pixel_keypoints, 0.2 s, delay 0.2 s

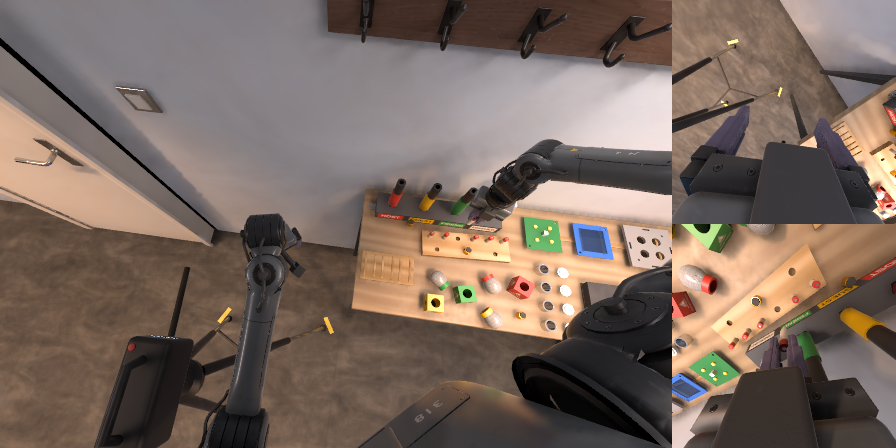R 424 -21 858, 0 36 93, -86 -47 19, 13. L -150 71 752, -6 26 96, 85 -49 19, 94. Base. Camera 967, 0 -36 -93

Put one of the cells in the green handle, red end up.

R670430418649466429642457429 L436524500 B500500500
